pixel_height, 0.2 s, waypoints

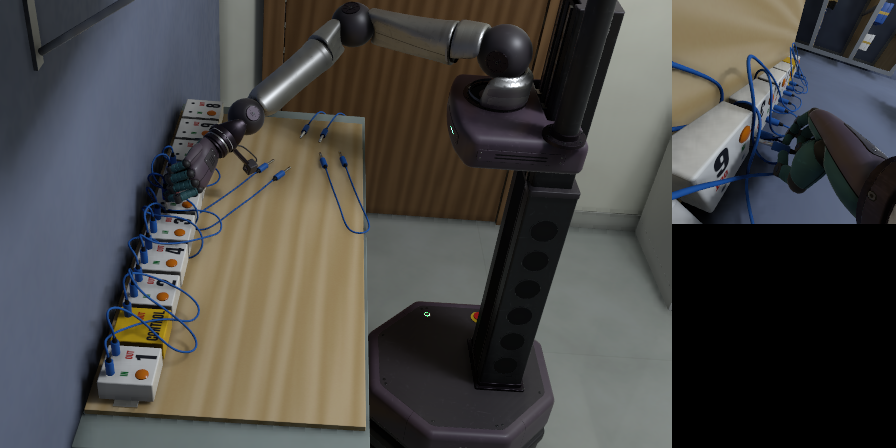R -276 1001 1359, -89 42 -18, 19 -1 -98, 2, tips 17 34 106, 18 57 108, 7 45 63, -10 43 56, -22 42 51. Base. Camera 1111, 5 61 79, 100 -7 0

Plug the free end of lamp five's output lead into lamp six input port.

R160191109500500500498t501506497i501493496m500499500r500500500l500500500 B500500500
